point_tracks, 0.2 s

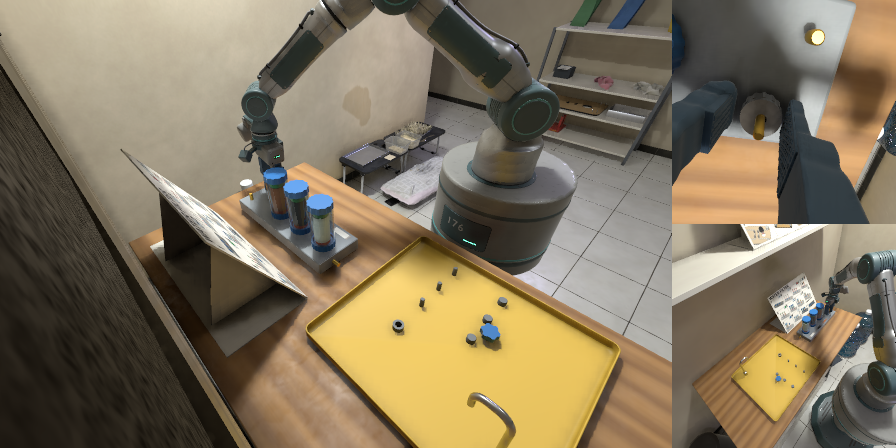R -188 -110 951, -2 75 66, -60 -54 59, 38. Base. Camera 569, -4 -77 -64
0: (265.1, 147.9, 0.871)
1: (275.1, 189.9, 0.933)
2: (265.4, 180.4, 0.968)
base: (0.000, 0.000, 0.000)

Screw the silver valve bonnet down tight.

0: (263.8, 148.4, 0.870)
1: (276.6, 189.2, 0.937)
2: (259.8, 183.8, 0.956)
